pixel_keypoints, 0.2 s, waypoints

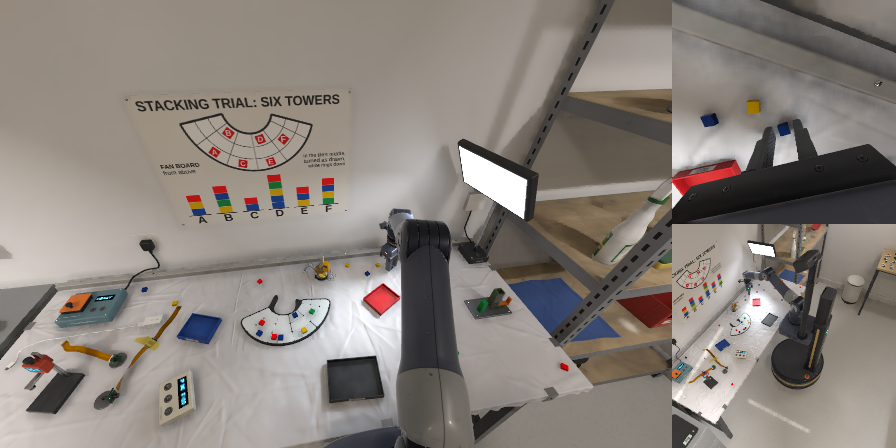R 213 160 1000, 0 78 62, 73 -42 54, 28. Base. Head -8 38. Camera 758, 0 -79 -62

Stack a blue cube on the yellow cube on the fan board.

R558526501 B500500500
